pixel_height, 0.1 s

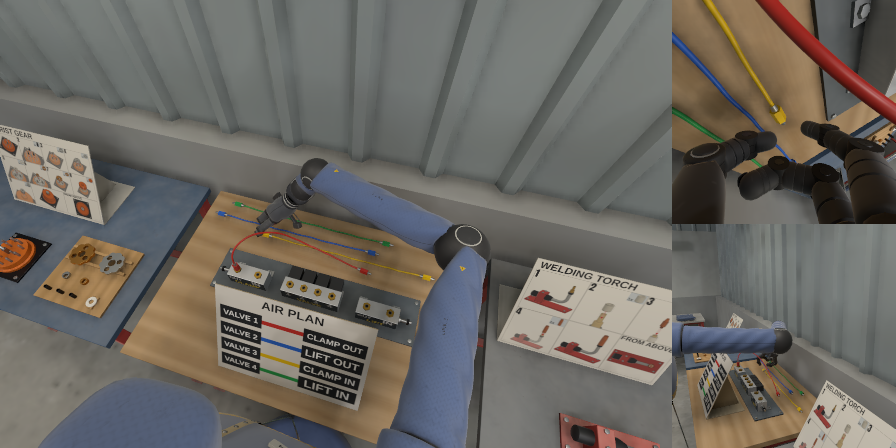R -258 1005 656, -58 82 3, -61 -41 -67, 1, tips 0 -20 168, 15 31 178, -15 -25 119. Base. Camera 1063, -1 84 55, 100 1 0

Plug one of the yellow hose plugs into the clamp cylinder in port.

R266227041500501499499t500500500i500500500m500500500 B500500500
